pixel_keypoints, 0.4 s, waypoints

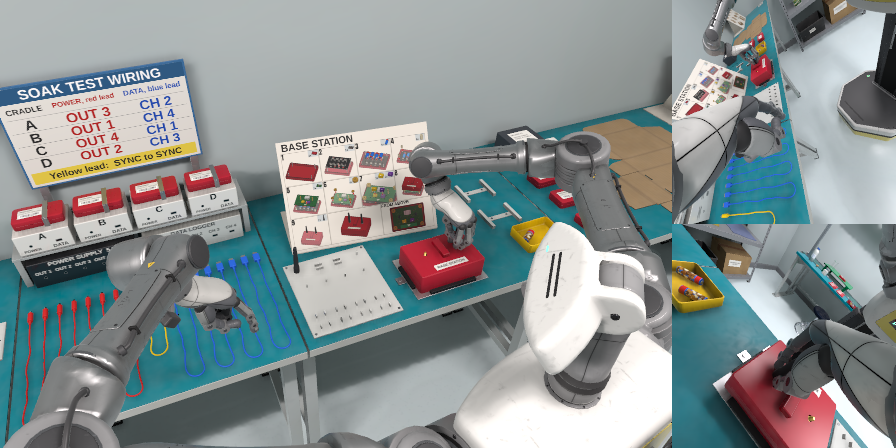R 307 43 1362, 2 77 64, 67 47 -57, 8, tips 16 36 135, 26 62 136, 7 59 135, -11 44 70. L -214 202 954, -11 81 58, -80 28 -53, 0, tips 27 -85 102, 31 -119 131, 6 -44 70, -11 -41 63. Base. Camera 998, -1 -76 -65

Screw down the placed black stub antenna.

R624468500617520500619527501t501513496i499494498m499495498r500500495 L379593500375670500386663500t500500500i500500500m501500499r500501501 B500500500
